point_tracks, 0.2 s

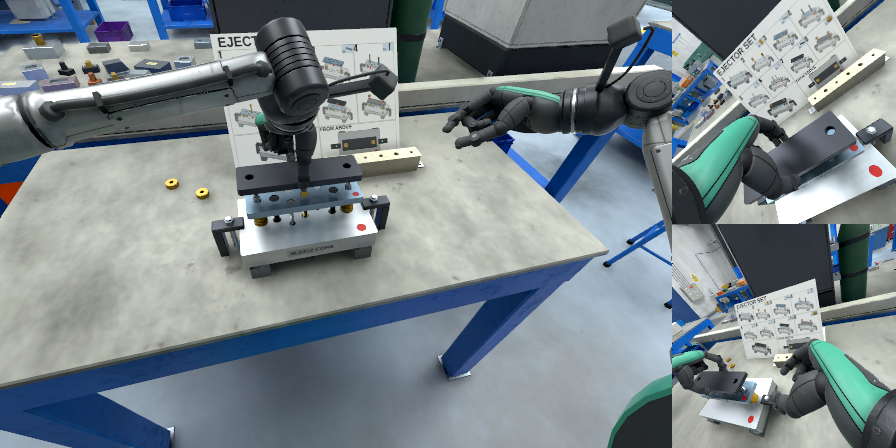R 193 -144 490, -84 46 27, -18 -72 67, 16, tips 15 25 124, 15 68 125, 6 44 74, -10 40 66, -22 39 60. L -60 -88 499, -4 68 73, 25 72 -65, 52, tips 16 -14 124, 23 -81 126, 7 -81 125, -11 -42 56, -22 -42 51. Base. Head -15 39. Camera 477, 4 -68 -73
0: (533.0, 88.8, 0.458)
1: (461.2, 138.6, 0.478)
2: (451.3, 126.8, 0.502)
3: (0.015, 0.025, 0.124)
4: (0.015, 0.068, 0.125)
5: (0.006, 0.044, 0.074)
6: (-0.010, 0.040, 0.066)
7: (-0.022, 0.039, 0.060)
10: (294.1, 95.9, 0.412)
11: (302.2, 182.6, 0.476)
12: (294.7, 155.9, 0.523)
13: (0.016, -0.014, 0.124)
14: (0.023, -0.081, 0.126)
15: (0.007, -0.081, 0.125)
16: (-0.011, -0.042, 0.056)
17: (-0.022, -0.042, 0.051)
base: (0.000, 0.000, 0.000)
head: (-0.261, 0.682)

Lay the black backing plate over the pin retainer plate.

0: (533.5, 88.7, 0.457)
1: (461.5, 138.5, 0.477)
2: (451.6, 126.8, 0.501)
3: (0.015, 0.026, 0.124)
4: (0.015, 0.069, 0.125)
6: (-0.010, 0.040, 0.065)
7: (-0.021, 0.039, 0.059)
10: (294.5, 93.9, 0.409)
11: (301.7, 178.3, 0.478)
12: (295.5, 157.1, 0.515)
13: (0.018, -0.052, 0.114)
14: (0.022, -0.061, 0.122)
15: (0.006, -0.062, 0.120)
16: (-0.010, -0.042, 0.056)
17: (-0.022, -0.041, 0.051)
head: (-0.261, 0.680)
